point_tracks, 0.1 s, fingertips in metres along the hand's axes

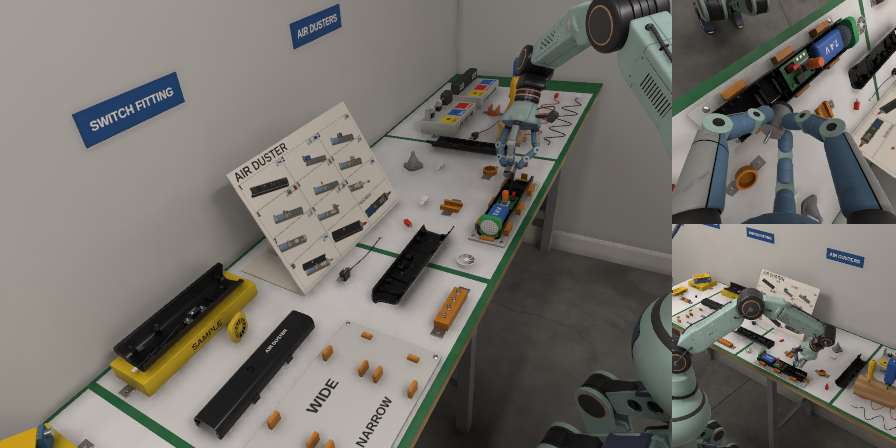R 443 -156 1234, -21 97 8, -98 -21 1, 16, tips 0 -22 146, 5 3 143, -16 11 146. Base. Camera 1498, -12 -83 -55
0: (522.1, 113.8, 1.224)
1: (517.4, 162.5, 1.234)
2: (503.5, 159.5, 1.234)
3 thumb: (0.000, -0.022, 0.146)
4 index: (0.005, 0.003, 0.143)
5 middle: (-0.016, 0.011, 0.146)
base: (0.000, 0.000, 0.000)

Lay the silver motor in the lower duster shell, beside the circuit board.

0: (528.4, 123.1, 1.235)
1: (519.1, 168.2, 1.219)
2: (510.9, 165.4, 1.219)
3 thumb: (0.000, -0.009, 0.140)
4 index: (0.001, 0.000, 0.140)
5 middle: (-0.005, -0.005, 0.137)
